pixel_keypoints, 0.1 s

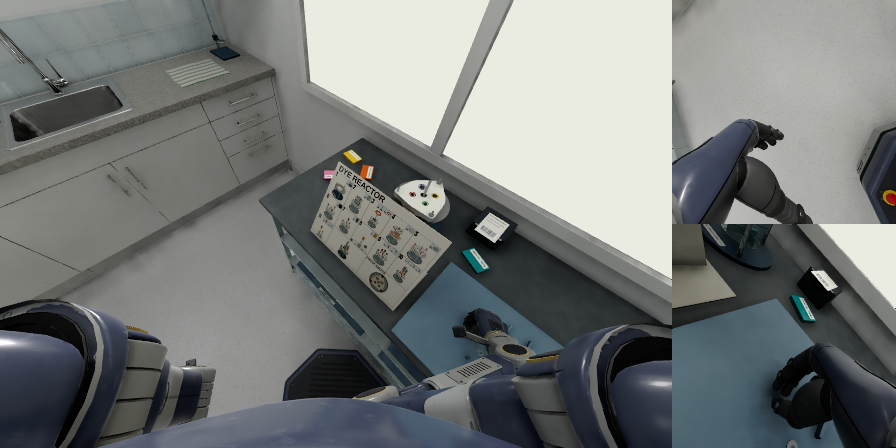R 396 312 685, -1 57 82, 46 -73 51, 6, tips 15 36 124, 24 57 125, 7 57 125, -10 41 66, -21 39 60. L -467 602 770, 43 79 44, 71 1 -70, 96, tips 15 12 123, 21 -106 124, 4 -106 125, -13 -107 122, -28 -104 102. Base. Camera 1570, 0 -57 -82

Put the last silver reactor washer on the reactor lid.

R652642508629663504632647510t500500500i500500500m500500500r500500500l500500500 L334741500 B500500500
